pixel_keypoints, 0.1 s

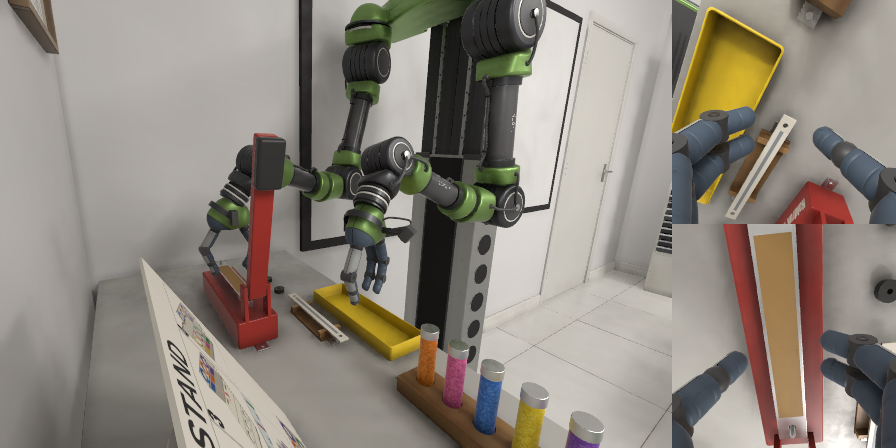R -236 93 742, -2 97 23, 84 -11 54, 54, tips 0 -36 146, 12 35 146, -12 35 146. L 50 117 586, -2 97 23, -56 18 -81, 42, tips 0 30 146, 12 -29 147, -12 -29 147. Base. Camera 1176, 2 -97 -23

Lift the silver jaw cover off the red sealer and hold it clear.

R393482501381564503411556498t500500500i500500500m500500500 L529498500517606496536586503t500500500i500499500m500499500 B500500500
